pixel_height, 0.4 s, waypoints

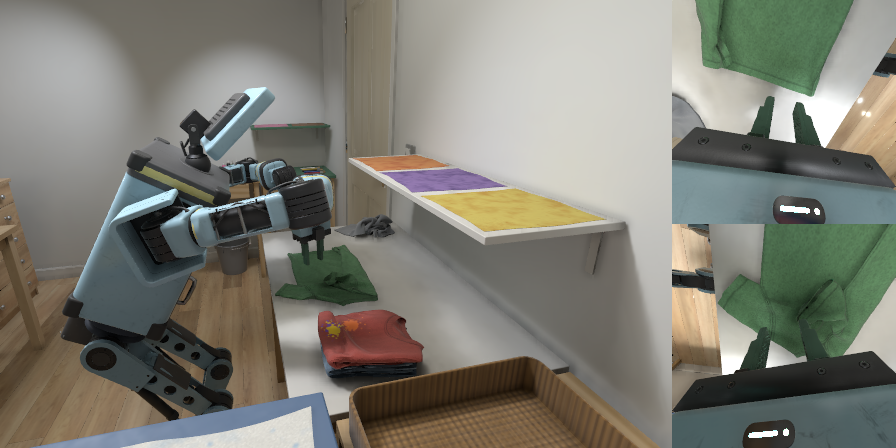R -77 487 1088, 1 100 5, 78 -4 62, 41. L -152 491 1372, 19 98 1, -95 18 -26, 27. Base. Camera 598, 0 33 95, 100 1 0

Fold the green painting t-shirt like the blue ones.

R303258115500530509501 L295230100498500504500 B500500500
